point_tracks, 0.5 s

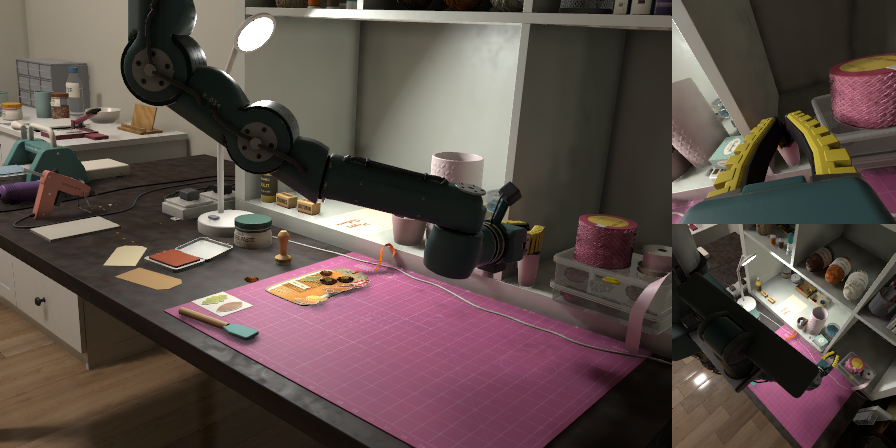R 321 14 1123, 68 -10 73, 73 22 -65, 8. Base. Camera 1197, 4 -96 -28
0: (492.0, 240.1, 1.036)
1: (521.6, 229.6, 1.132)
2: (537.0, 233.5, 1.114)
base: (0.000, 0.000, 0.000)

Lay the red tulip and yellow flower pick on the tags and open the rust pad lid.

0: (492.0, 220.2, 1.017)
1: (522.3, 211.3, 1.113)
2: (537.7, 214.9, 1.095)
